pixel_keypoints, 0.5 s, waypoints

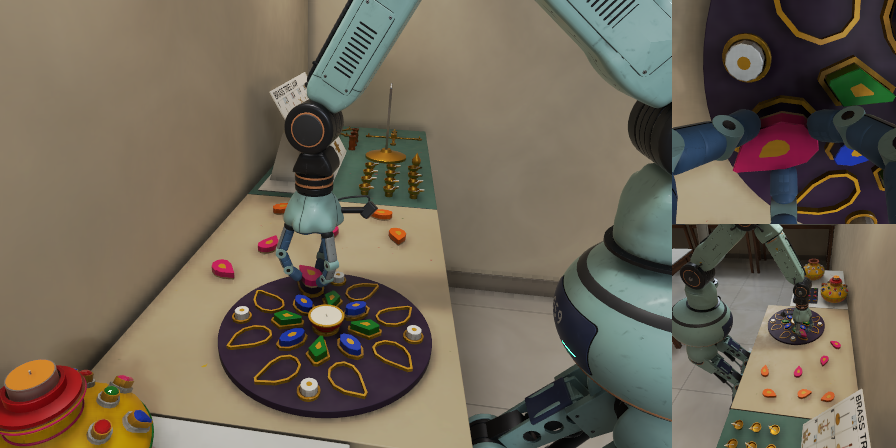R -39 82 769, -3 91 42, -42 37 -83, 34, tips 0 -25 146, 21 12 146, -22 13 146. Base. Camera 1209, 3 -90 -43

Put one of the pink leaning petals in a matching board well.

R477479504481567496471583511t500510496i488494495m513492494 B500500500
